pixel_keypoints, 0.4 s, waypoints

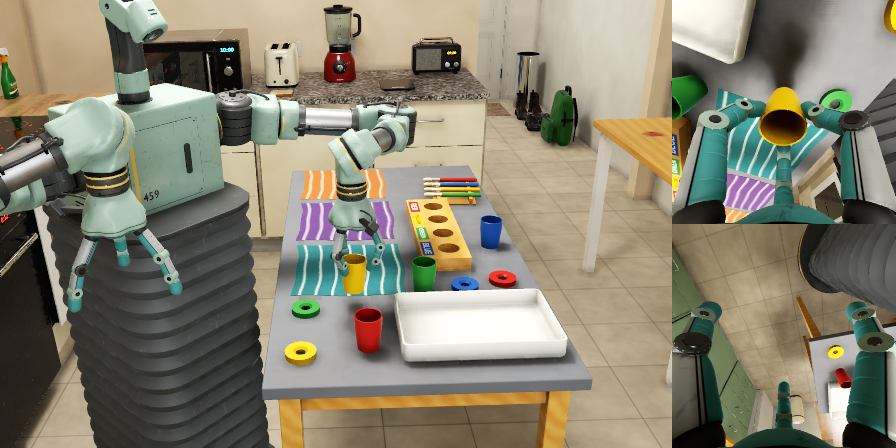R -320 87 1024, 3 91 41, 67 -32 67, 142, tips 0 -82 147, 71 41 147, -71 41 147. L 35 82 1386, 3 91 40, -59 34 -73, 43, tips 0 29 147, 27 -16 146, -25 -15 146. Base. Camera 739, -3 -91 -41

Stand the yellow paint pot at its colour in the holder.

R277476501 L550423575544506577555494568t500487495i484510494m515509494 B500500500
